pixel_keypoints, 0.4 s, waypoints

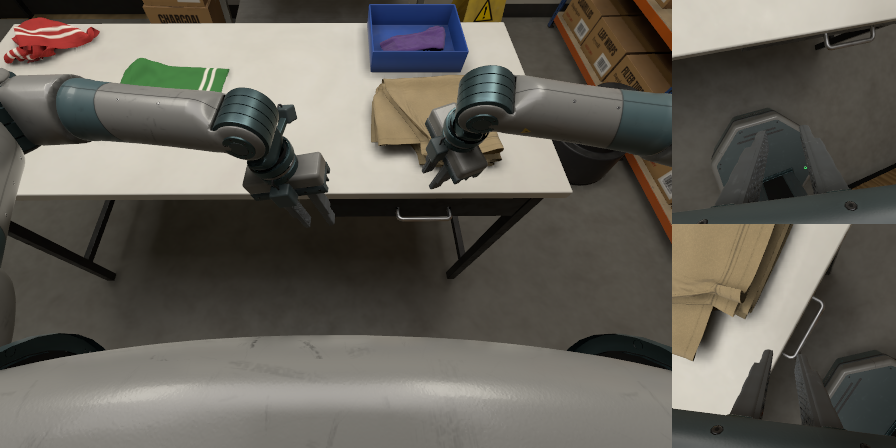R 209 -105 688, 1 26 97, 33 91 -25, 28. L -35 -11 623, 31 45 84, 95 -8 -30, 39. Base. Head 0 63. Camera 1461, 0 -45 -89

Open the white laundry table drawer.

R624450556602458546604485554 L455440501495488500467492501 B500500500 E499496
